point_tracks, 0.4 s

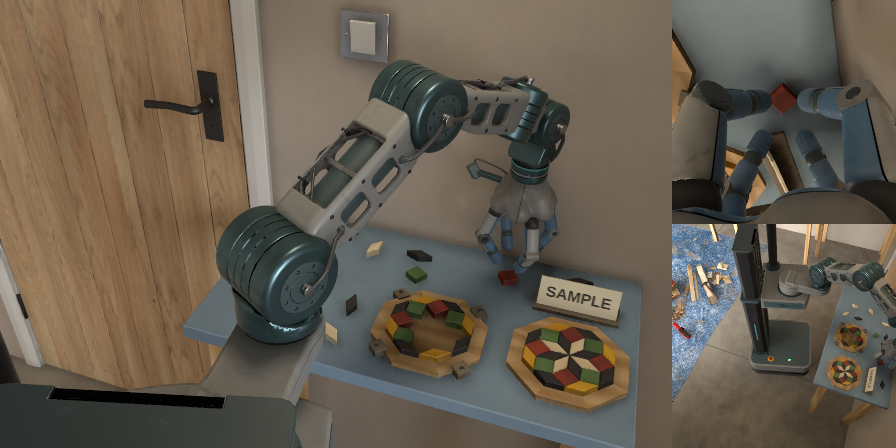R 312 51 1233, 0 81 58, 99 -8 11, 41, tips 0 -29 157, 31 0 158, 0 30 158, -31 0 157. Base. Camera 1626, -1 -81 -58
0: (523.5, 194.7, 1.163)
1: (496.1, 253.5, 1.230)
2: (529.6, 250.7, 1.236)
3: (0.000, -0.029, 0.157)
4: (0.031, 0.000, 0.158)
5: (0.000, 0.030, 0.158)
6: (-0.031, 0.000, 0.157)
base: (0.000, 0.000, 0.000)

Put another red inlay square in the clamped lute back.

0: (523.9, 195.0, 1.165)
1: (499.2, 253.6, 1.232)
2: (528.6, 250.9, 1.237)
3: (0.000, -0.027, 0.157)
4: (0.028, 0.000, 0.158)
5: (0.000, 0.026, 0.158)
6: (-0.028, 0.000, 0.157)
